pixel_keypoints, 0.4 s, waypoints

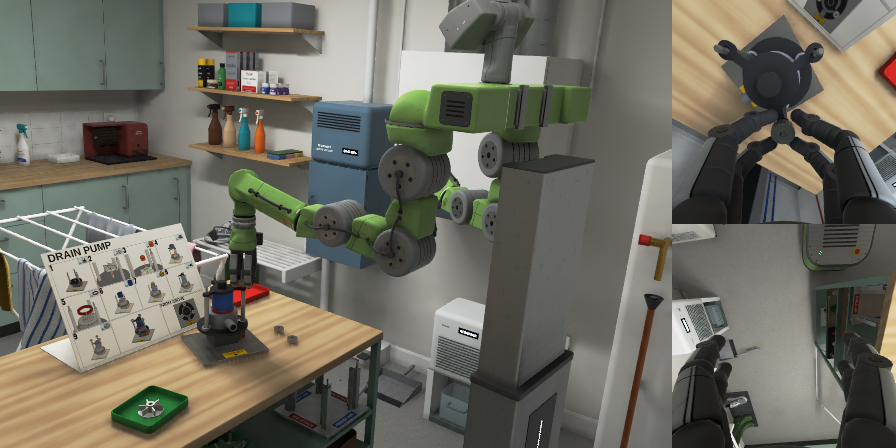R 263 39 1991, -5 96 26, -68 16 -72, 126, tips 18 -74 147, 18 74 147, -18 74 147, -18 -74 147. L -244 150 1605, -5 96 26, 4 -26 97, 13, tips 19 15 147, 18 -15 146, -18 -15 146, -18 15 147. Base. Camera 759, 5 -96 -26

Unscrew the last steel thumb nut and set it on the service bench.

R582463500592511500566522500 L408518500413581498400586502t500499500i500499500m500499500r500500500 B500500500
